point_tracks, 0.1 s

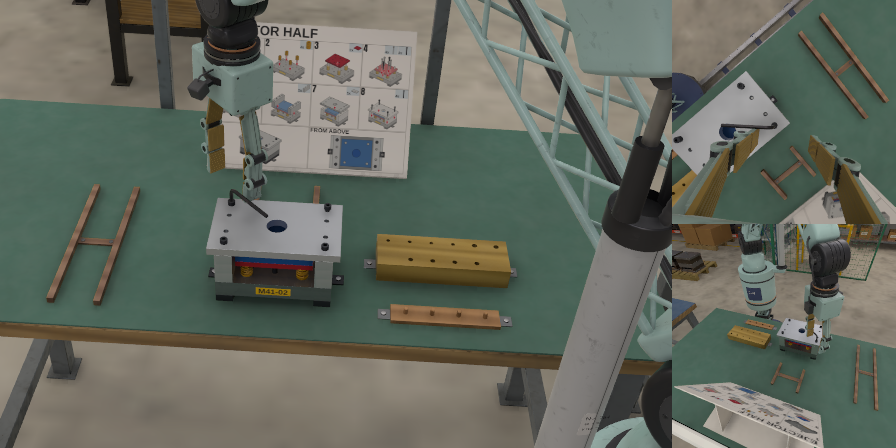R -181 -88 1542, -7 77 63, -65 -52 56, 96. Base. Camera 1069, 5 -78 -63
0: (232.0, 115.6, 1.466)
1: (252.1, 189.6, 1.509)
2: (213.9, 157.8, 1.575)
base: (0.000, 0.000, 0.000)

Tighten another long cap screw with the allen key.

0: (209.5, 122.8, 1.445)
1: (232.2, 197.3, 1.488)
2: (193.0, 166.2, 1.553)
